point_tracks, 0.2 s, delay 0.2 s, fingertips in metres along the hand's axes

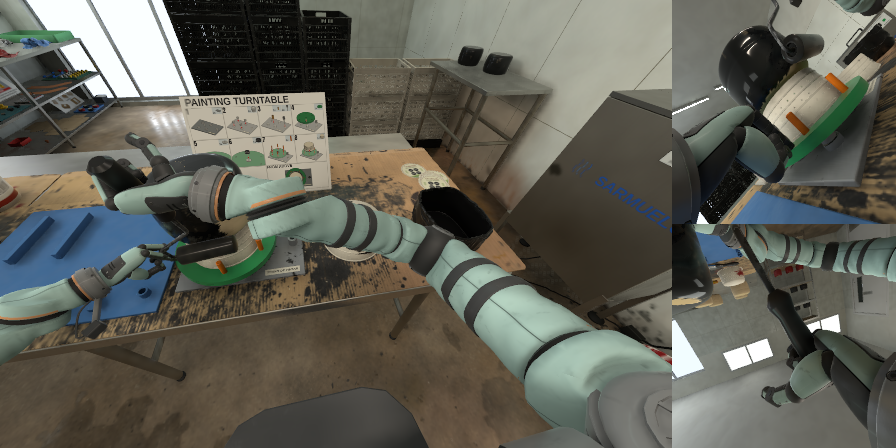R -262 -82 259, -69 -72 7, -68 62 -38, 9, tips 13 12 105, 16 35 55, 5 33 55. L -374 81 516, 43 8 90, -46 88 14, 0, tips 18 -37 67, 14 -42 105, 5 -36 62. Base. Head -11 40. Camera 1362, 3 -68 -74
0: (175.4, 227.1, 0.251)
1: (122.2, 146.4, 0.265)
2: (95.1, 159.1, 0.254)
3 thumb: (0.013, 0.012, 0.105)
4 index: (0.016, 0.035, 0.055)
5 middle: (0.005, 0.033, 0.055)
10: (101.4, 262.3, 0.408)
11: (171.1, 261.9, 0.518)
12: (174.2, 254.5, 0.515)
13 thumb: (0.018, -0.037, 0.067)
14 index: (0.014, -0.042, 0.105)
15 middle: (0.005, -0.036, 0.062)
base: (0.000, 0.000, 0.000)
head: (-0.190, 0.700)

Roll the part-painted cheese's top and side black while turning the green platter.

0: (185.0, 266.7, 0.256)
1: (128.6, 182.9, 0.264)
2: (99.8, 199.3, 0.253)
4 index: (0.017, 0.038, 0.053)
5 middle: (0.006, 0.036, 0.053)
10: (105.3, 256.2, 0.422)
11: (172.8, 257.8, 0.531)
12: (175.9, 250.7, 0.528)
13 thumb: (0.018, -0.037, 0.068)
14 index: (0.013, -0.044, 0.105)
